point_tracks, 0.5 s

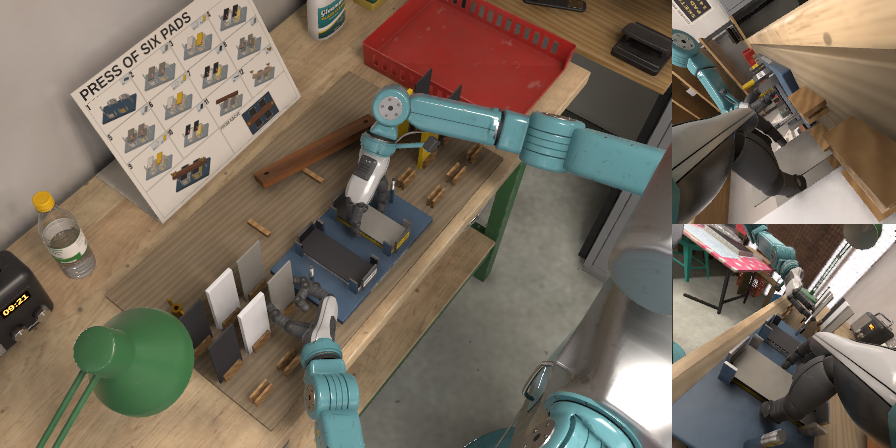R 62 -9 1404, 10 65 75, -63 63 -46, 39, tips 16 10 125, 15 84 126, 6 43 74. L -86 120 1274, -76 -41 51, -63 65 -43, 33, tips 15 -13 124, 15 -79 125, 7 -44 67. Base. Camera 2107, 0 -55 -83
0: (363.7, 173.1, 1.313)
1: (377.4, 208.3, 1.417)
2: (358.2, 227.9, 1.390)
3: (0.016, 0.010, 0.125)
4: (0.015, 0.084, 0.126)
5: (0.006, 0.043, 0.074)
10: (338.1, 327.6, 1.214)
11: (273.8, 304.6, 1.263)
12: (294.6, 283.0, 1.286)
13: (0.015, -0.013, 0.124)
14: (0.015, -0.079, 0.125)
15: (0.007, -0.044, 0.067)
base: (0.000, 0.000, 0.000)

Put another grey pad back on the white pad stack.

0: (374.9, 148.7, 1.257)
1: (385.1, 184.0, 1.365)
2: (365.3, 204.6, 1.339)
4: (0.015, 0.083, 0.126)
10: (339.0, 311.5, 1.174)
11: (277.1, 289.0, 1.234)
12: (292.5, 273.2, 1.250)
13: (0.016, -0.018, 0.124)
14: (0.015, -0.075, 0.125)
